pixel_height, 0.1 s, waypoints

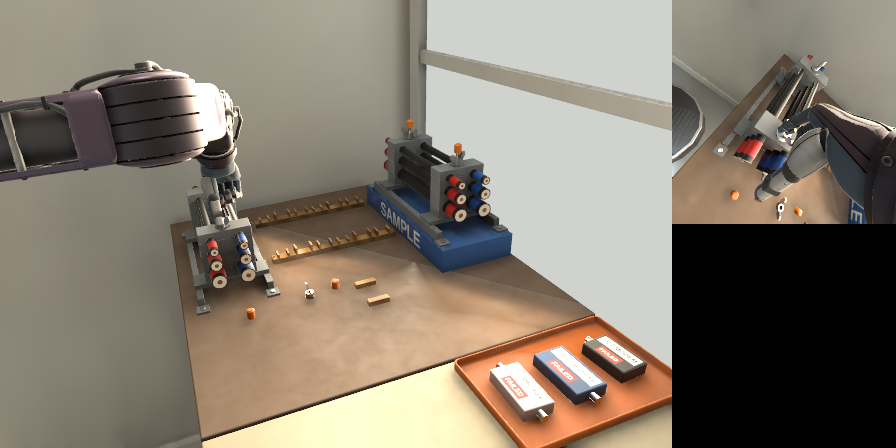R -227 371 794, 6 97 -25, -26 26 93, 53, tips 13 -10 103, 21 73 108, 5 37 63, -9 33 56, -18 33 50. Base. Camera 529, -3 44 90, 100 7 0

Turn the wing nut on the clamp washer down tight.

R229218156501501499508t500500500i490521493m500500500r500500500l499500499 B500500500
